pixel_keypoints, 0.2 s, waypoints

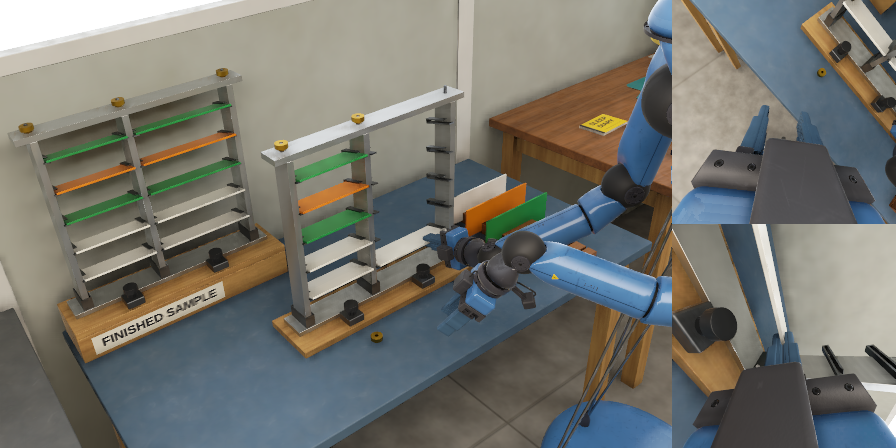R 239 41 1741, -54 -17 83, -21 -92 -33, 4. L 219 185 1333, -48 61 63, 27 -58 77, 42. Base. Camera 1074, -7 -85 -52

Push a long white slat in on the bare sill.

R625537500593533502591512499 L649589500 B500500500
